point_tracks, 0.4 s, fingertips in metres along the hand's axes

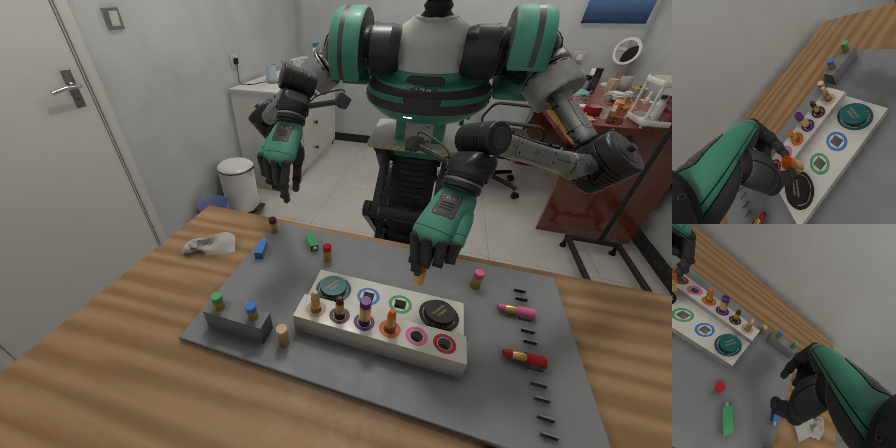R -94 -68 642, 0 81 59, -31 56 -77, 18, tips 15 24 124, 15 70 125, 6 43 75, -10 40 66, -21 39 59. L 149 70 525, 1 80 60, 62 -47 63, 7, tips 16 -32 124, 16 -62 126, 6 -45 63, -10 -42 56, -22 -41 51. Base. Camera 1292, 0 -81 -59
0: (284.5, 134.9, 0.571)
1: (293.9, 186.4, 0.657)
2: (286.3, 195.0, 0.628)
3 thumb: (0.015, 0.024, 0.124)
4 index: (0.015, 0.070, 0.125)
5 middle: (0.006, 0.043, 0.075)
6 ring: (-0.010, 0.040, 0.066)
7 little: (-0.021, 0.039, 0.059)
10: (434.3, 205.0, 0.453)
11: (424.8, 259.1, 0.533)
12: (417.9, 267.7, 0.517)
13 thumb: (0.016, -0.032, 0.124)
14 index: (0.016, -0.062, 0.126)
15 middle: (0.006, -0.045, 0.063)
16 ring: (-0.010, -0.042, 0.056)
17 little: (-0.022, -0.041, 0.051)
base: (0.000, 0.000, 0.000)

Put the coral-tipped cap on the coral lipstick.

0: (284.3, 134.8, 0.572)
1: (293.8, 186.3, 0.657)
2: (286.2, 194.9, 0.628)
6 ring: (-0.010, 0.040, 0.067)
10: (409.4, 215.9, 0.395)
11: (401.5, 276.5, 0.472)
12: (395.1, 284.1, 0.460)
13 thumb: (0.017, -0.043, 0.121)
14 index: (0.017, -0.049, 0.122)
16 ring: (-0.010, -0.043, 0.056)
17 little: (-0.021, -0.041, 0.051)
